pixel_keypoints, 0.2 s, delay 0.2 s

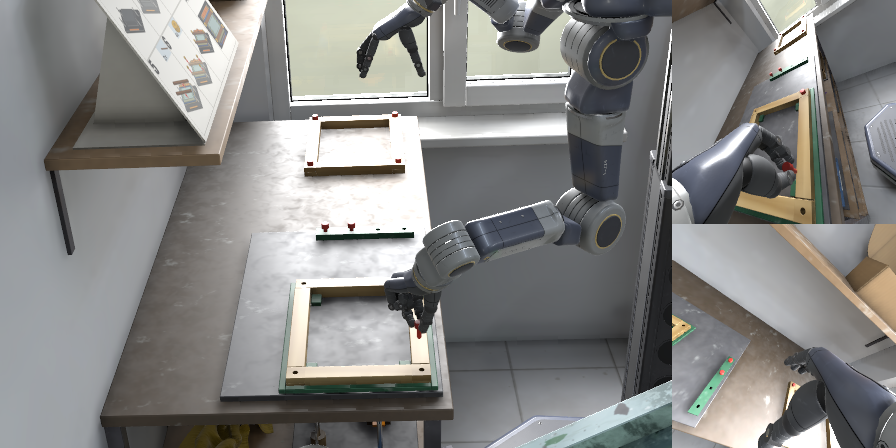R 113 -309 1966, 5 87 49, -99 -2 13, 96, tips 15 -12 123, 21 106 124, 4 106 125, -13 107 122, -28 104 102. L 140 164 1625, 4 87 50, 45 43 -78, 6, tips 15 -37 125, 24 -58 126, 6 -58 125, -10 -43 56, -22 -42 51. Base. Camera 1049, -5 -87 -50

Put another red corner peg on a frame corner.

R553185500 L584588475588684477582674474t503483494i498511496m500507497r500500499l500500500 B500500500
